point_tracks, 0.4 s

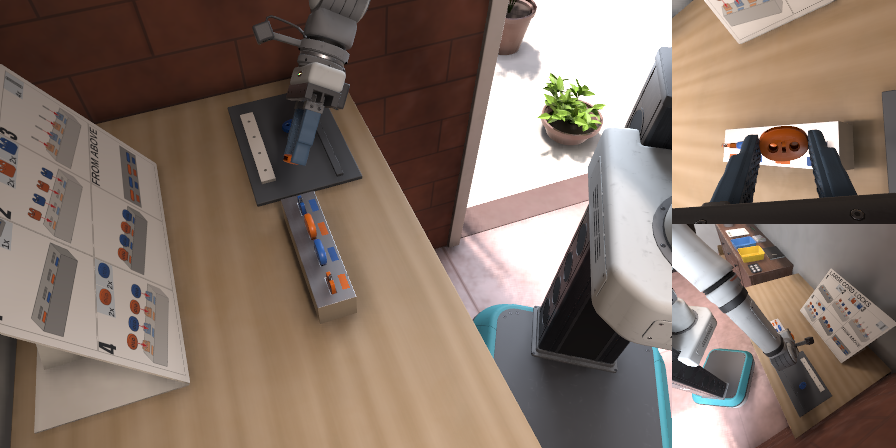R -56 -97 767, -27 95 12, -30 -20 93, 37. Base. Camera 664, -5 -63 -78
0: (318.1, 68.8, 0.753)
1: (299.8, 155.1, 0.740)
2: (290.2, 151.8, 0.794)
base: (0.000, 0.000, 0.000)

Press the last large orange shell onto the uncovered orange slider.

0: (341.8, 90.2, 0.744)
1: (298.1, 164.7, 0.716)
2: (306.8, 173.0, 0.764)
